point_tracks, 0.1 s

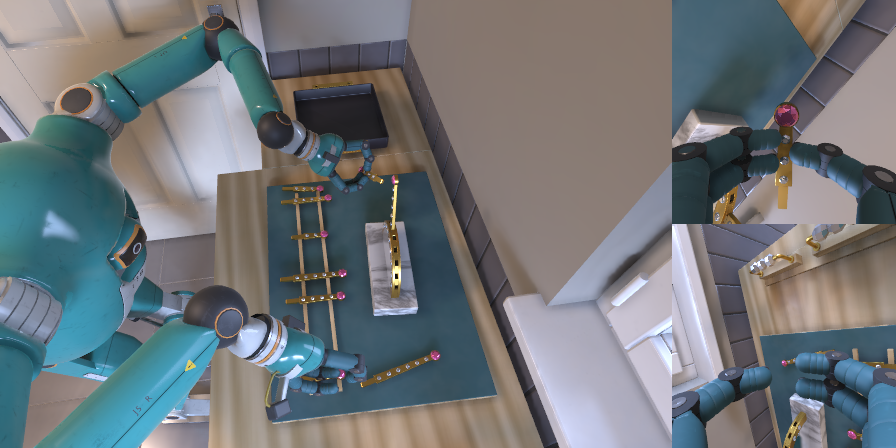R 15 228 626, 65 52 56, -75 35 56, 18, tips 0 -18 130, 12 17 130, -12 17 130. L 71 -111 961, 81 31 50, 44 -88 -18, 7, tips 0 13 130, 12 -10 131, -12 -11 131. Base. Camera 853, -2 -59 -81
0: (286.3, 350.6, 0.559)
1: (355.5, 377.6, 0.616)
2: (335.2, 381.4, 0.637)
3: (0.000, -0.018, 0.130)
4: (0.012, 0.017, 0.130)
5: (-0.012, 0.017, 0.130)
10: (322.5, 152.2, 0.901)
11: (369.6, 167.7, 0.958)
12: (364.1, 178.5, 0.963)
13: (0.000, 0.013, 0.130)
14: (0.012, -0.010, 0.131)
15: (-0.012, -0.011, 0.131)
base: (0.000, 0.000, 0.000)

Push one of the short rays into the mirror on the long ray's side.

0: (286.5, 350.8, 0.560)
1: (355.5, 377.7, 0.617)
2: (335.2, 381.6, 0.638)
10: (317.7, 156.1, 0.905)
11: (368.7, 168.2, 0.948)
12: (364.6, 175.7, 0.958)
13: (0.000, 0.005, 0.125)
14: (0.012, -0.004, 0.128)
15: (-0.012, -0.005, 0.128)
